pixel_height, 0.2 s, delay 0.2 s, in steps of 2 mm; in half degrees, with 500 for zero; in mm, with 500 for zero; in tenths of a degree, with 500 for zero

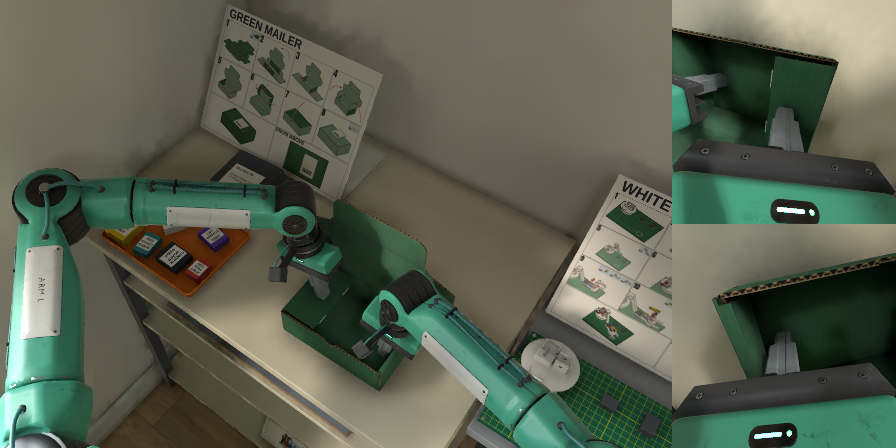R 86 1081 561, -12 99 9, -80 -15 58, 0. L -29 1012 644, 20 97 -14, -78 25 57, 0. Base. Camera 1896, 0 78 62, 100 0 0

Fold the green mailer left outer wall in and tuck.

R382353397499500500500 L325295426528500481501 B500500500
